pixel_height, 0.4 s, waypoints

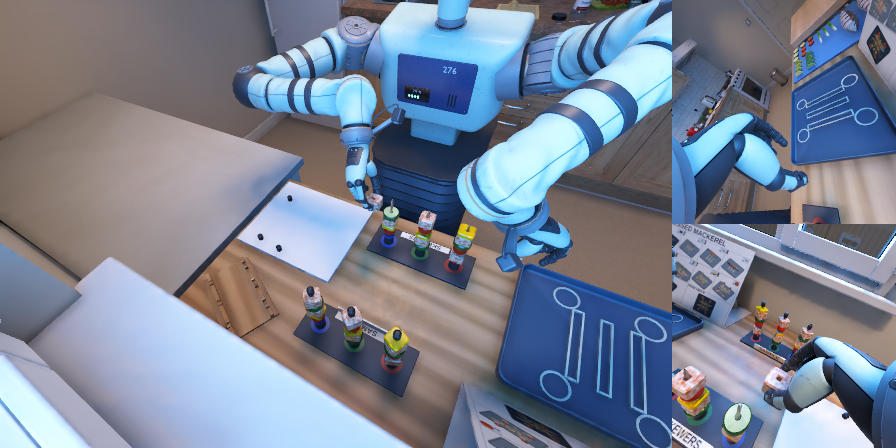R 39 459 437, 37 90 -21, -50 0 -87, 15, tips 13 20 104, 13 56 105, 6 37 54. L 266 434 262, 0 100 4, -100 0 -4, 27, tips 13 -12 105, 13 -67 105, 5 -37 62. Base. Camera 634, -6 77 64, 100 8 0

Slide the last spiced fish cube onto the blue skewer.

R391190182501500501486t500507499i501493498m500500500 L526262200500500500501t500500500i500500500m500500500 B500500500
